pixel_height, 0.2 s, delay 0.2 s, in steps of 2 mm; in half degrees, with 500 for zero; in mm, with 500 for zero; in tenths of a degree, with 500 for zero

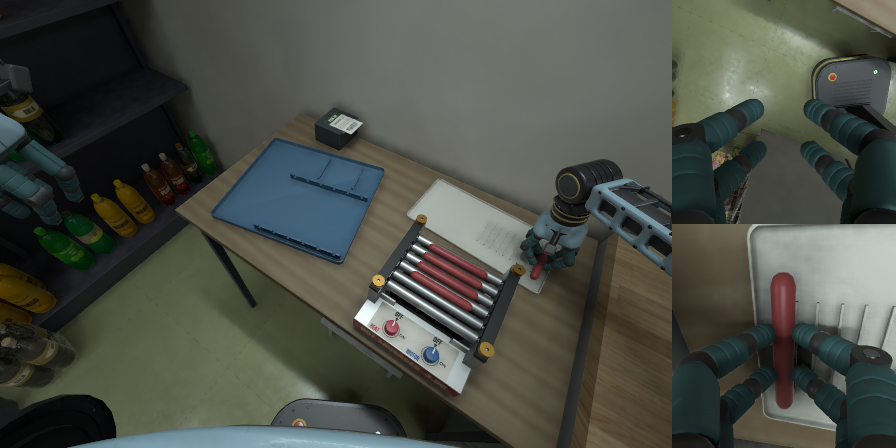R 471 584 328, 16 98 -13, -75 21 63, 11, tips 19 -14 130, 19 13 131, -19 13 130, -19 -14 131. L -359 275 235, 1 100 0, 98 0 -21, 28, tips 19 22 131, 19 -22 131, -19 -22 131, -19 22 131. Base. Camera 1344, 0 81 59, 100 0 0

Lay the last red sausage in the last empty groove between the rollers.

R552247405502510502489t500505499i500491497m500492497r500509496 L043200535500500500501i500499500m500500500r500500500 B500500500
